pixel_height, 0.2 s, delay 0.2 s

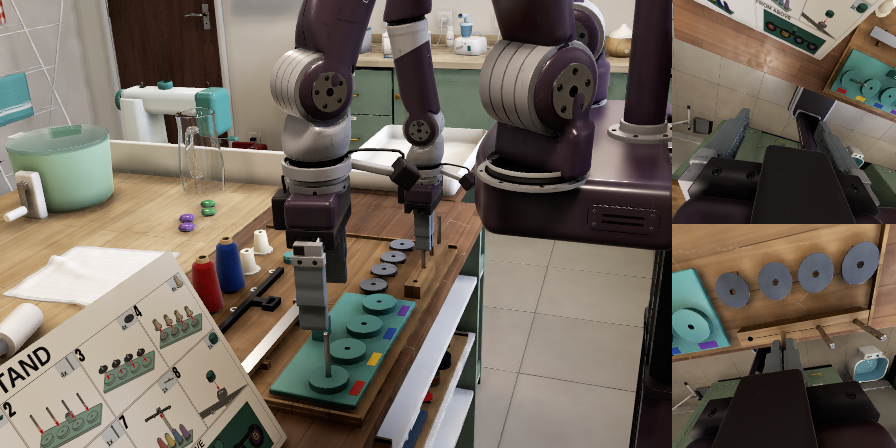R 140 562 1273, 1 100 0, 36 0 93, 7. L -29 367 706, 0 100 1, 19 -1 98, 94. Base. Camera 650, -2 38 93, 100 4 0

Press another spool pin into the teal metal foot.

R423228114500500500493 L324292283 B500500500
